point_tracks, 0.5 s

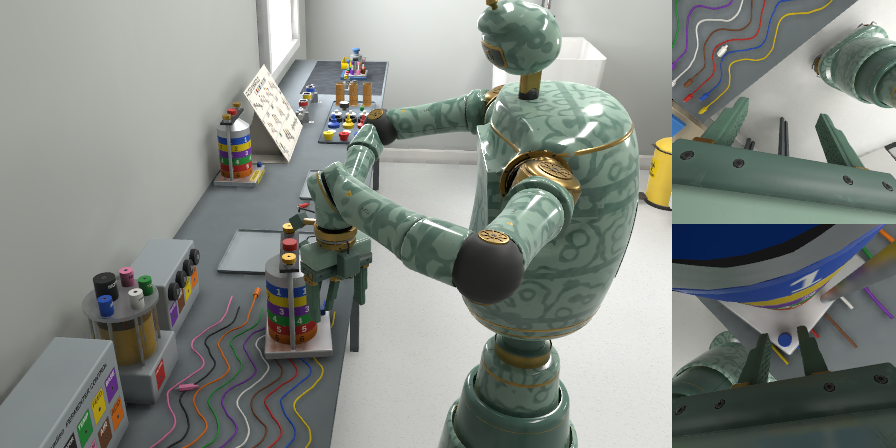R -33 181 1567, -20 96 17, -80 -26 54, 32. L 3 137 1139, 2 90 44, 83 -26 50, 80. Base. Camera 920, -1 -89 -45
0: (331.0, 251.7, 1.547)
1: (329.6, 305.0, 1.553)
2: (312.0, 297.8, 1.581)
10: (335.0, 240.8, 1.086)
11: (360.9, 294.8, 1.164)
12: (311.7, 314.0, 1.114)
base: (0.000, 0.000, 0.000)

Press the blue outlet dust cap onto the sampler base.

0: (344.2, 207.0, 1.541)
1: (342.6, 260.6, 1.547)
2: (324.7, 254.1, 1.575)
10: (335.2, 240.7, 1.086)
11: (361.0, 294.7, 1.164)
12: (311.8, 313.9, 1.114)
